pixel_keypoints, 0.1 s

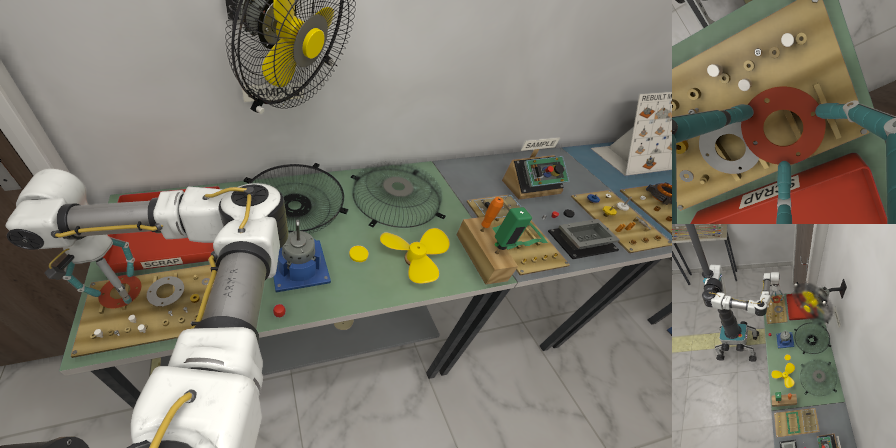R -513 151 826, -6 69 72, -74 -52 43, 74, tips 0 -43 199, 38 22 199, -37 22 199. Base. Camera 1601, 6 -69 -72

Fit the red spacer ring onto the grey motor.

R286521487311590485301556489t500512498i484491497m515491497 B500500500
